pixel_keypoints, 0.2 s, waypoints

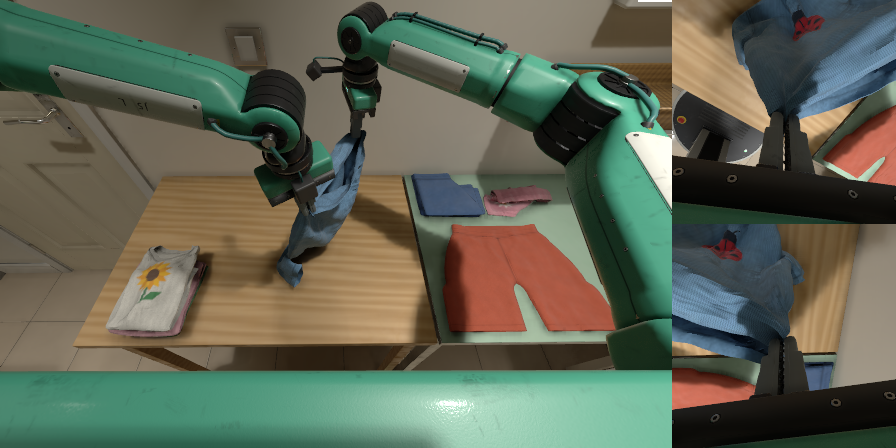R 46 -222 652, -1 54 84, -20 -82 53, 2. L -53 -32 506, 10 48 87, 88 -44 15, 3. Base. Head 0 53. Camera 716, 0 -60 -80

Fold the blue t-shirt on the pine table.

R523269467520354469517342476 L453389452474458461465464463 B500500500 E499500
